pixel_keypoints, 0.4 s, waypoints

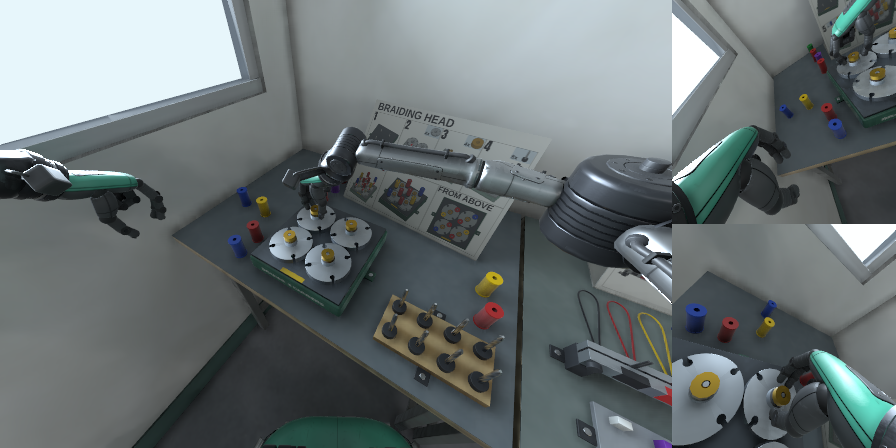R -53 -38 572, 1 71 71, -59 -56 57, 34, tips 15 22 124, 24 71 126, 6 71 125, -10 40 64, -22 40 57. L -380 -4 446, 1 71 70, -28 68 -68, 38, tips 15 -20 124, 24 -73 125, 6 -73 126, -10 -40 66, -21 -39 60. Base. Head 1 36. Camera 468, 0 -71 -71

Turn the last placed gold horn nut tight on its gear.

R475414503490478521468473483t500500500i500499500m500500500r500500501l500499502 L265416500295513495322481505t500500500m500500500l500500500 B500500500 E501500
